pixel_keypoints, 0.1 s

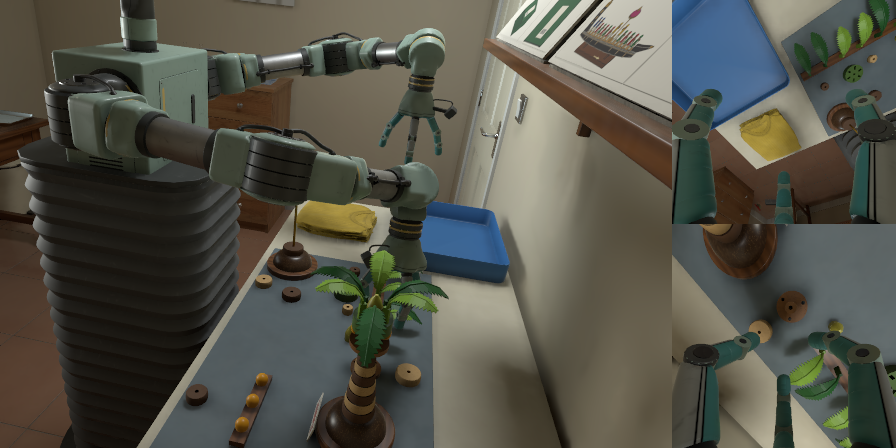R 106 166 895, -12 97 22, -21 -25 95, 63, tips 0 -40 147, 34 19 146, -34 19 146. L 184 -183 1182, -10 90 43, -18 41 -89, 142, tips 0 82 147, 71 -41 147, -71 -41 147. Base. Camera 648, 10 -90 -43

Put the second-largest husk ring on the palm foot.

R578576481578684468565660468t500501500i500500500m500500500 L581317500 B500500500
